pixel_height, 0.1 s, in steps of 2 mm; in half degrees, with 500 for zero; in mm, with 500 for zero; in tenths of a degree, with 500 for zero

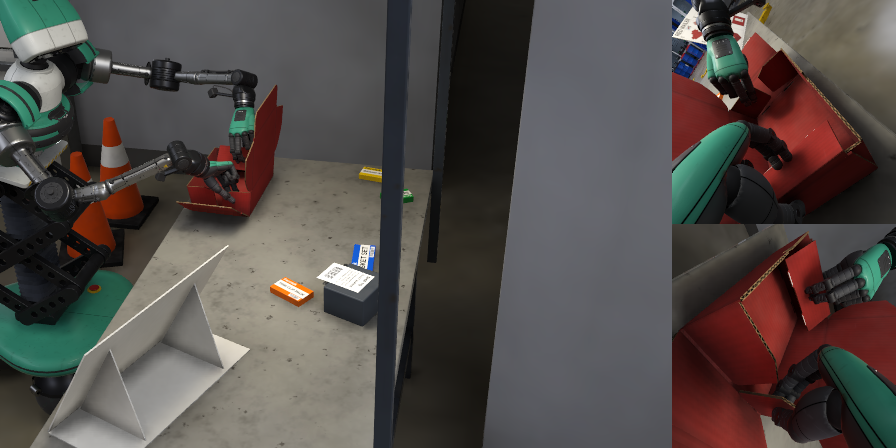R -286 1234 2170, 54 83 -14, 24 0 97, 0, tips 12 38 124, 22 52 124, 6 53 125, -10 43 56, -22 42 51. L -274 1219 2402, 17 99 -3, 21 0 98, 43, tips 15 -18 124, 24 -76 125, 7 -75 125, -10 -40 64, -21 -39 58. Base. Camera 2071, 0 52 85, 100 0 0

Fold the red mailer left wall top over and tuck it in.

R233197419500500501503t501499499i500503500m500502499r500500500l501500500 L242152428499500500503t500502500i500500500m499497500r500500501l500500501 B500500500
